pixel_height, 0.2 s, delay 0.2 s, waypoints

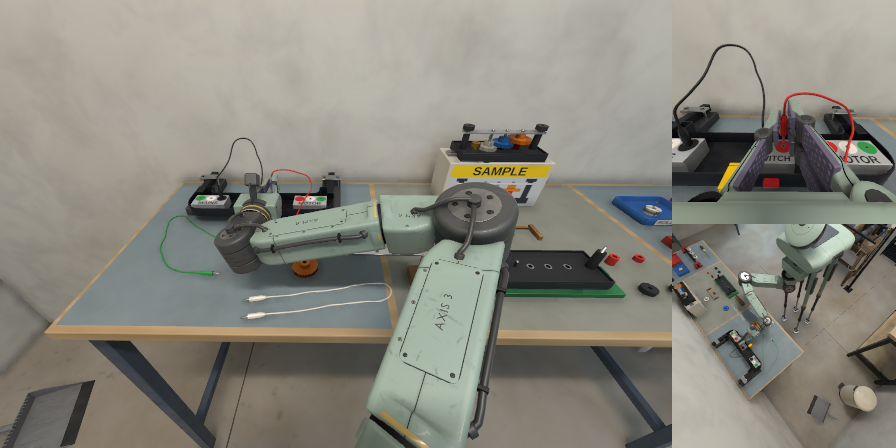R -161 338 593, 1 6 100, 100 -1 -1, 9. Base. Head 0 38. Camera 442, 0 61 79, 100 0 0

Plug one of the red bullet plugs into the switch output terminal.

R271189089500500500492 B500500500
